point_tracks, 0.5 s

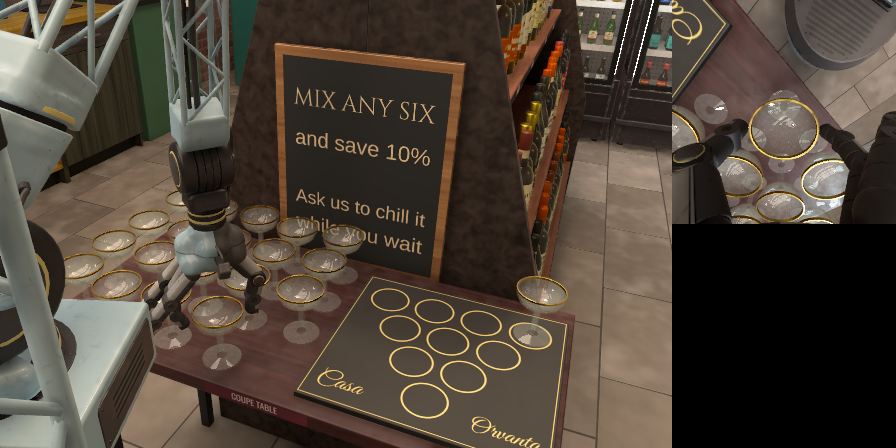R -208 152 1024, -1 88 48, -93 17 -32, 97, tips 0 -61 176, 30 124 158, 0 59 178, -30 124 158. Base. Camera 721, 2 -88 -48
0: (210.0, 251.0, 0.966)
1: (249.0, 302.3, 1.043)
2: (182.3, 316.6, 1.005)
3: (0.000, -0.061, 0.176)
4: (0.030, 0.124, 0.158)
5: (0.000, 0.059, 0.178)
6: (-0.030, 0.124, 0.158)
base: (0.000, 0.000, 0.000)

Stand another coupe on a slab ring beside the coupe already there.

0: (210.1, 251.2, 0.966)
1: (243.2, 303.7, 1.039)
2: (188.7, 315.4, 1.008)
3: (0.000, -0.050, 0.176)
4: (0.030, 0.125, 0.157)
5: (0.000, 0.047, 0.178)
6: (-0.030, 0.125, 0.157)
